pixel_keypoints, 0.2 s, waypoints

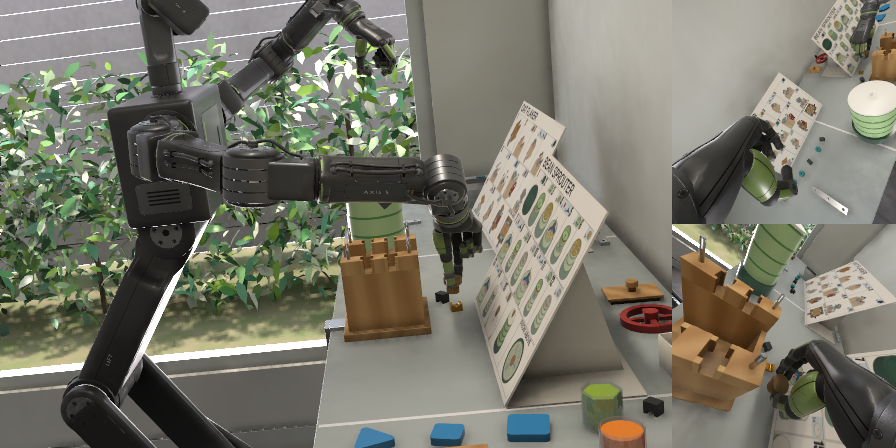R 200 89 1505, 13 96 27, 23 -29 93, 24, tips 16 26 124, 23 66 125, 7 65 125, -10 40 62, -21 40 56. L 95 -334 2001, 11 96 26, -83 -5 56, 14, tips 17 -27 106, 17 -67 107, 7 -43 74, -10 -40 66, -21 -39 59. Base. Camera 583, -13 -96 -26

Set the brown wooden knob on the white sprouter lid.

R605436519611539523613531514t500510498i499496499m500495498r500500497l500500499 L535202500533282501548281499t501501499i500500500m500500500r500500500l500500500 B500500500
